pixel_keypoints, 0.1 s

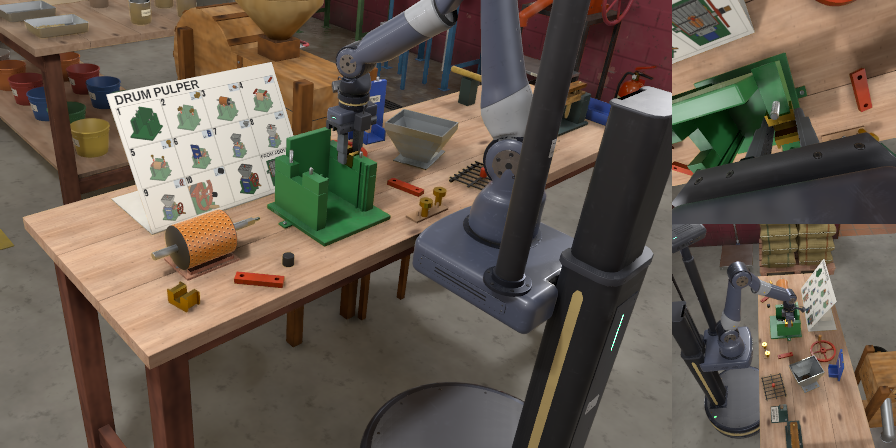R 30 -156 1549, -6 86 51, 75 -30 59, 32. Base. Camera 775, 6 -86 -51

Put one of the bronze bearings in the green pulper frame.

R516326501509401507515398495 B500500500
